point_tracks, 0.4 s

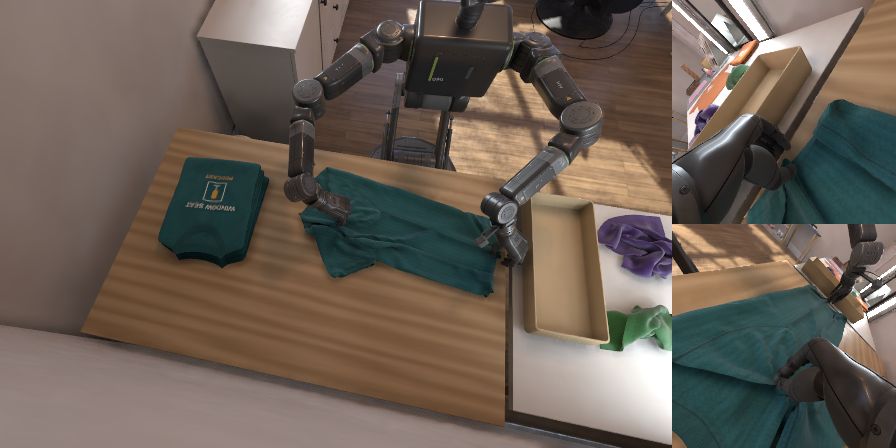R 8 -34 1141, 2 40 92, 100 3 -3, 0, tips 12 45 124, 21 48 125, 9 56 129, -13 47 122, -28 49 109. L 516 107 1084, 2 40 91, -76 -59 28, 23, tips 15 -28 124, 21 -65 125, 4 -66 125, -12 -66 122, -27 -68 109. Base. Camera 1070, -1 -40 -92
0: (337.1, 195.8, 1.031)
1: (334.5, 212.7, 1.142)
2: (340.5, 212.8, 1.141)
3: (0.012, 0.045, 0.124)
4: (0.021, 0.048, 0.125)
5: (0.009, 0.056, 0.129)
6: (-0.013, 0.047, 0.122)
7: (-0.028, 0.049, 0.109)
10: (516.7, 243.6, 0.974)
11: (493.0, 252.7, 1.090)
12: (505.0, 261.1, 1.078)
13: (0.015, -0.028, 0.124)
14: (0.021, -0.065, 0.125)
15: (0.004, -0.066, 0.125)
16: (-0.012, -0.066, 0.122)
17: (-0.027, -0.068, 0.109)
base: (0.000, 0.000, 0.000)

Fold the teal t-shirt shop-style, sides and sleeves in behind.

0: (337.6, 197.9, 1.034)
1: (334.9, 214.5, 1.145)
2: (341.0, 214.7, 1.144)
3: (0.020, 0.079, 0.105)
4: (0.019, 0.029, 0.115)
5: (0.005, 0.039, 0.120)
7: (-0.028, 0.050, 0.109)
10: (517.7, 243.6, 0.972)
11: (493.9, 252.8, 1.088)
12: (505.8, 261.1, 1.076)
